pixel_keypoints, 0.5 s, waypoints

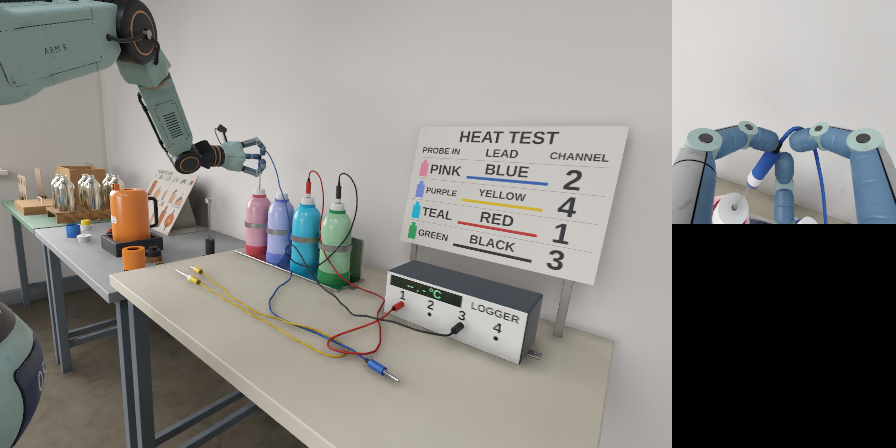R -229 -211 1095, 67 -13 73, 74 17 -65, 14, tips 0 -15 133, 12 7 133, -14 8 133. Base. Camera 345, 6 -98 -20

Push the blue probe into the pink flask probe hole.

R392398503424398499428399507t500515489i479487483m522487483 B500500500
